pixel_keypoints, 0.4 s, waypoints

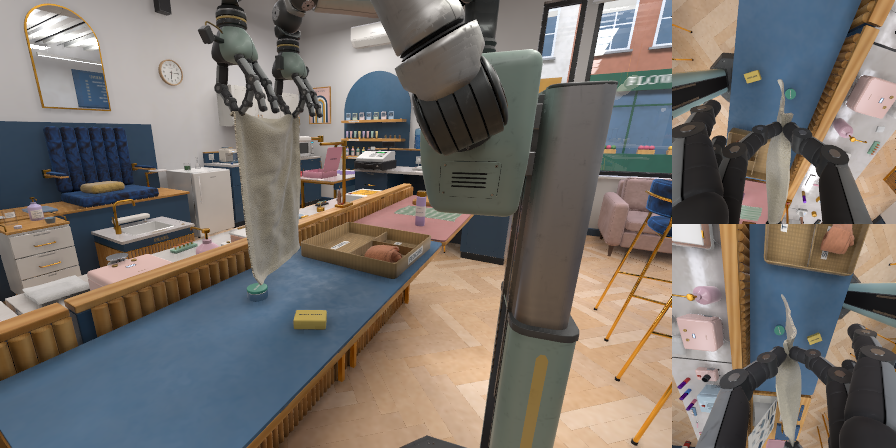R -126 -308 897, -1 96 27, 93 10 -35, 2, tips 0 -6 145, 23 78 145, 0 13 146, -23 78 145. L -210 -251 693, 0 97 26, -93 -9 35, 0, tips 0 8 146, 23 -77 145, 0 -9 148, -23 -77 145. Base. Camera 437, 0 -96 -27

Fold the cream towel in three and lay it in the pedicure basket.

R453261504452332502456332505t500514492i500500500m500478490r500500500 L398231503399324502406323502t500483491i500500500m500527486r500499500 B464380467
